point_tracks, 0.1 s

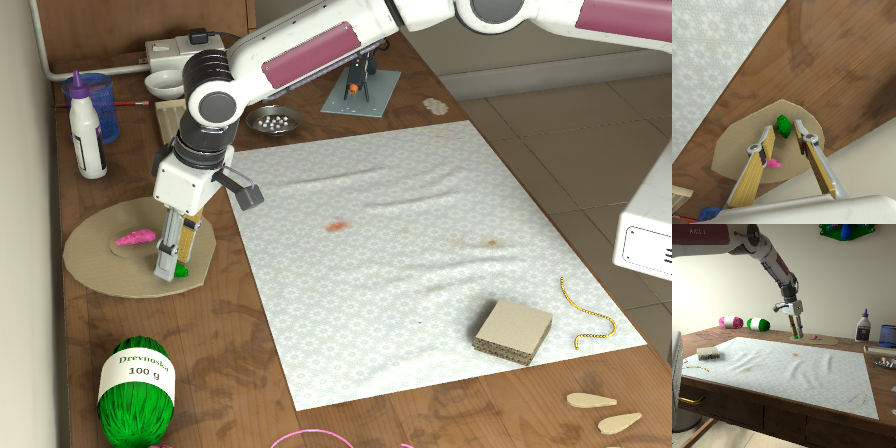R -218 45 1358, -27 74 62, -36 52 -78, 35. Camera 805, -2 -84 -55
0: (189.1, 188.8, 1.284)
1: (182.7, 245.8, 1.379)
2: (163.1, 267.8, 1.336)

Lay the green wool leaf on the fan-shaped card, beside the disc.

0: (192.9, 165.6, 1.266)
1: (186.0, 225.0, 1.361)
2: (166.2, 246.6, 1.318)
